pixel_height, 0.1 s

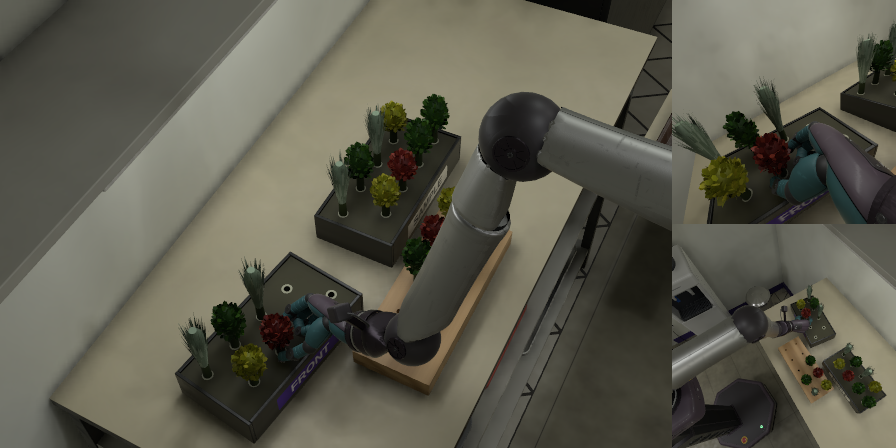R -150 1174 713, -77 62 -18, -22 2 98, 18, tips 15 24 125, 15 70 125, 6 44 72, -10 40 63, -21 38 57. Base. Camera 1257, -5 78 62, 100 6 0

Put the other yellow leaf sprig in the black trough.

R283340084500500500501t500500500i499501500m499500501r500500502l500501501
